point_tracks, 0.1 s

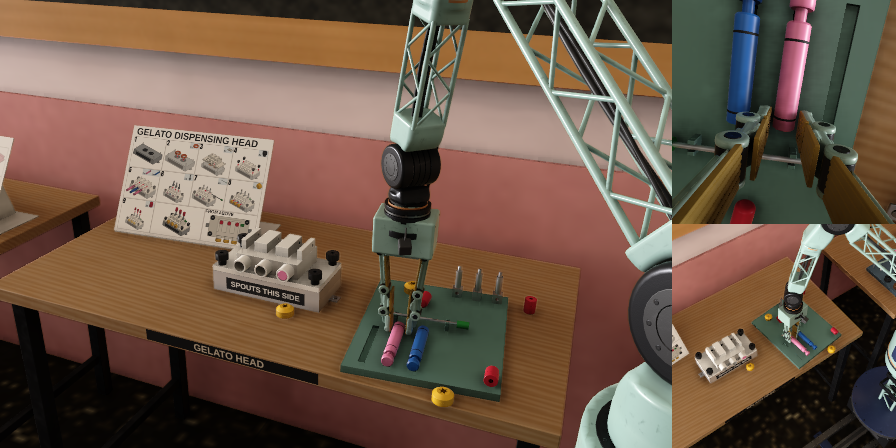R 132 198 1358, -2 92 40, -96 -12 23, 31. Base. Camera 765, 2 -92 -40
0: (402.3, 267.0, 1.311)
1: (410.8, 320.3, 1.352)
2: (386.7, 316.4, 1.364)
base: (0.000, 0.000, 0.000)

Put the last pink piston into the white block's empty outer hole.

0: (402.3, 267.2, 1.311)
1: (407.1, 319.9, 1.355)
2: (390.3, 317.2, 1.363)
